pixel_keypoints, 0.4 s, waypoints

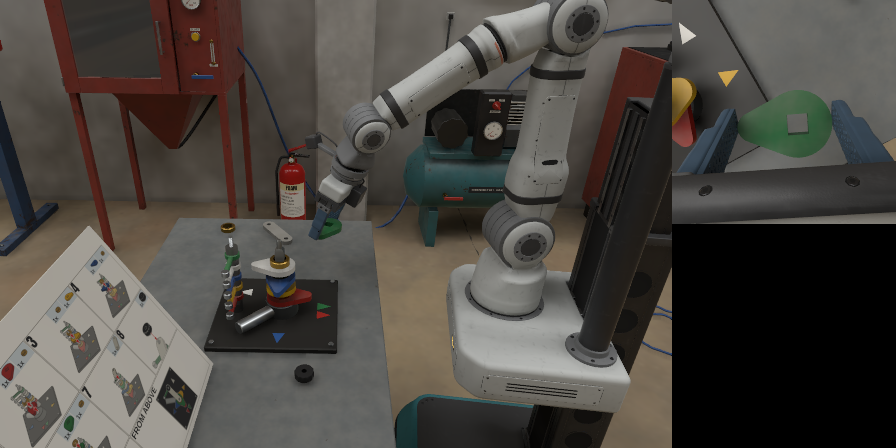R -22 -1 1006, -34 74 58, 43 -43 80, 74. Camera 1434, 1 -88 -48

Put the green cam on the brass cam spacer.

R502412480480510459478477464
